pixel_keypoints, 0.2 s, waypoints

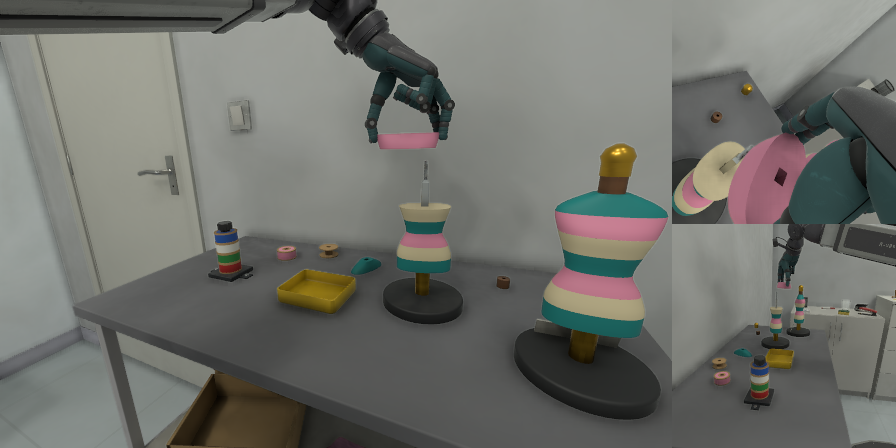R 112 -143 478, 4 97 26, 100 -4 -3, 89, tips 15 -5 122, 23 99 121, 6 99 123, -8 29 64, -17 31 57. Base. Camera 1094, -4 -97 -25

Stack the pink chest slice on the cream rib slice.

R573240494541370506602366480t501517501i499495501m500492500r500500499l500500501 B500500500
